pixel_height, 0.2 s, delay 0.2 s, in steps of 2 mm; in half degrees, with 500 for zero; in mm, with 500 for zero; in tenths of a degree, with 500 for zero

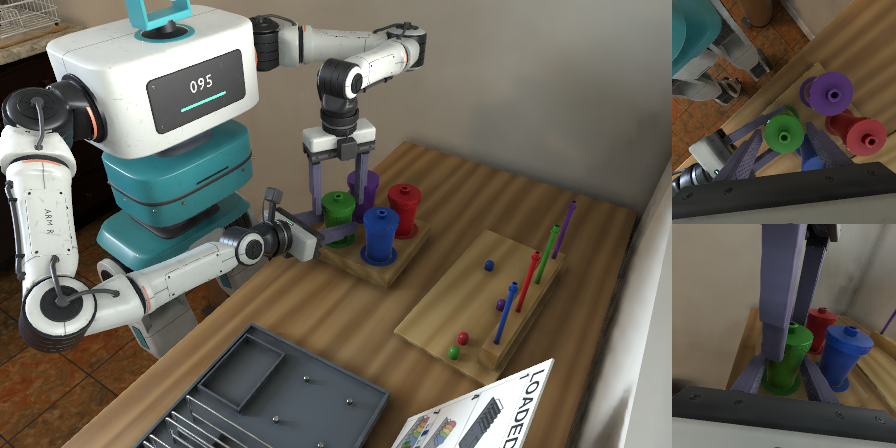R 13 654 839, 67 31 68, 71 0 -70, 55. L 8 601 835, -1 100 0, 92 1 40, 81. Base. Camera 1578, 0 62 79, 100 -1 0

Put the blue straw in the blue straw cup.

R339220462500498500523 L337201489500501500501
